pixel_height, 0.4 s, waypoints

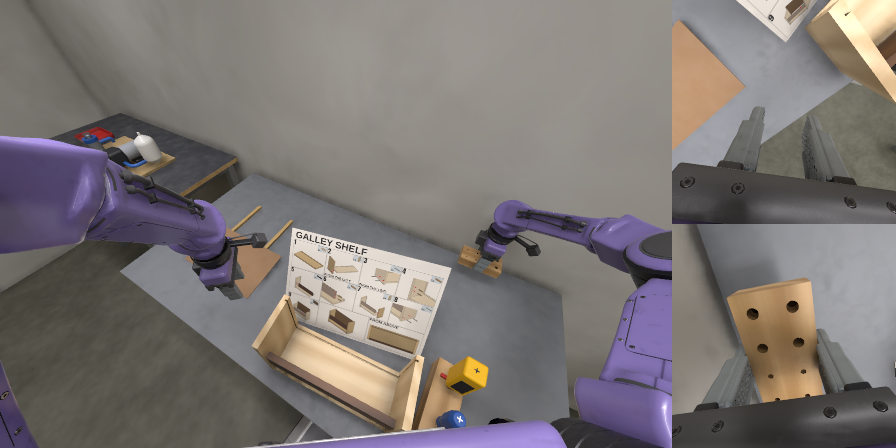R 475 662 440, 0 100 0, -50 0 -87, 60. L -234 508 270, 1 100 2, 18 2 -98, 40. Base. Camera 762, 0 74 67, 100 0 0

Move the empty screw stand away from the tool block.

R473266056500500500490 L235284253 B500500500
